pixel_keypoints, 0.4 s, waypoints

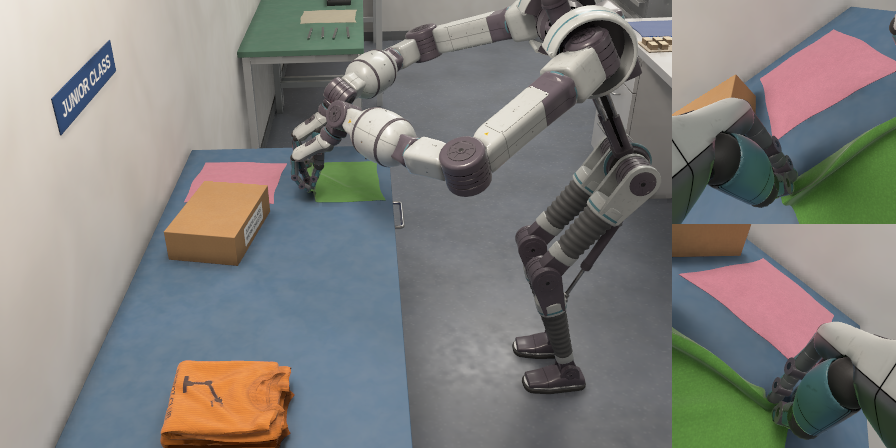R -91 -209 2472, 4 86 51, -100 7 -4, 0, tips 21 47 153, 34 61 154, 5 60 154. L -79 -124 2252, 5 86 51, 100 -2 -6, 0, tips 20 -53 153, 31 -62 155, 6 -64 154. Base. Camera 1892, -4 -86 -51

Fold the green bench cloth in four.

R473347496478396496472397496t503525490i494485493m501492496 L472381498479435498470435499t504474489i498520491m501508496 B500500500
